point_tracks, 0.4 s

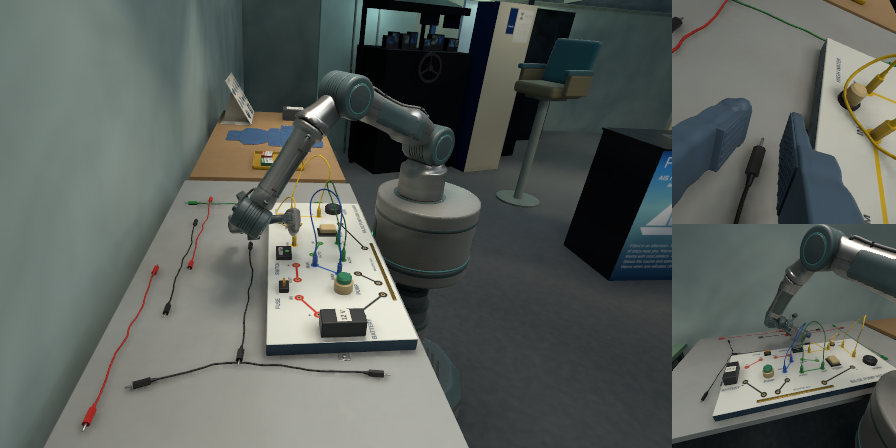R -239 7 1219, -17 8 98, 98 -8 18, 27. Base. Camera 629, 7 -90 -44
0: (251.6, 221.8, 1.101)
1: (244.3, 226.0, 1.214)
2: (260.7, 224.7, 1.223)
base: (0.000, 0.000, 0.000)

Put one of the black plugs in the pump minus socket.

0: (251.0, 234.2, 1.119)
1: (244.1, 236.2, 1.233)
2: (260.1, 233.3, 1.241)
